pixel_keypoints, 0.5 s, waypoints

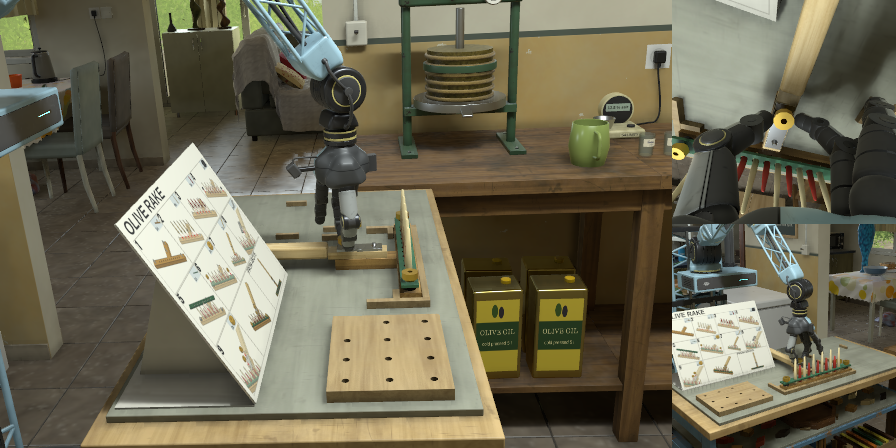R 17 20 1367, 5 94 34, -19 -32 93, 27, tips 0 -26 175, 30 108 170, 0 24 178, -30 110 168. Base. Camera 565, -5 -94 -34

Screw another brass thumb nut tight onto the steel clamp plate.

R505424500514517509503513491t500507498i500505496m500489497r500503498 B500500500
